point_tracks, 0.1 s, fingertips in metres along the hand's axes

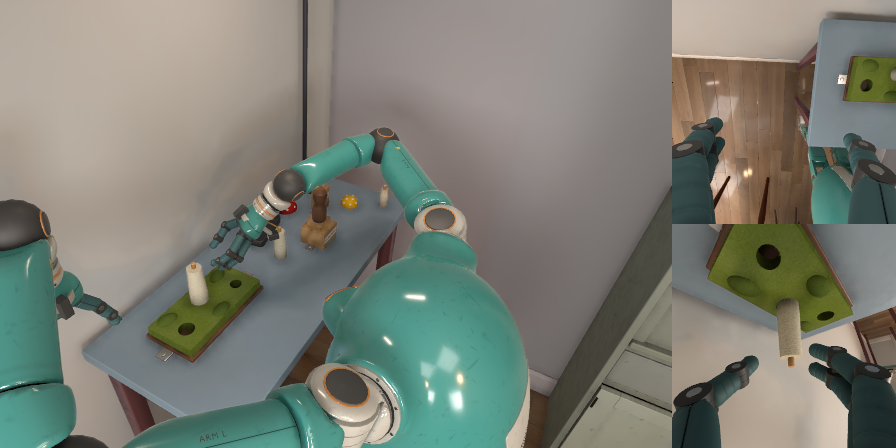R -277 68 1058, -73 66 17, 35 58 -73, 54, tips 0 -37 145, 12 35 146, -12 35 146. L -398 191 686, -5 79 61, 48 -52 71, 126, tips 0 75 145, 12 -74 147, -12 -74 147. Base. Camera 865, 5 -79 -61
0: (252.5, 218.1, 1.037)
1: (214.0, 242.3, 1.085)
2: (219.1, 262.4, 1.031)
3 thumb: (0.000, -0.037, 0.145)
4 index: (0.012, 0.035, 0.146)
5 middle: (-0.012, 0.035, 0.146)
10: (45.1, 294.4, 0.613)
11: (112.0, 317.3, 0.738)
12: (25.4, 386.7, 0.634)
13 thumb: (0.000, 0.075, 0.145)
14 index: (0.012, -0.074, 0.147)
15 middle: (-0.012, -0.074, 0.147)
base: (0.000, 0.000, 0.000)

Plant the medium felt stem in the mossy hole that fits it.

0: (263.7, 203.1, 1.040)
1: (233.1, 232.1, 1.104)
2: (239.4, 251.4, 1.049)
4 index: (0.012, 0.035, 0.147)
10: (45.1, 294.6, 0.613)
11: (111.9, 317.5, 0.738)
12: (25.4, 386.9, 0.635)
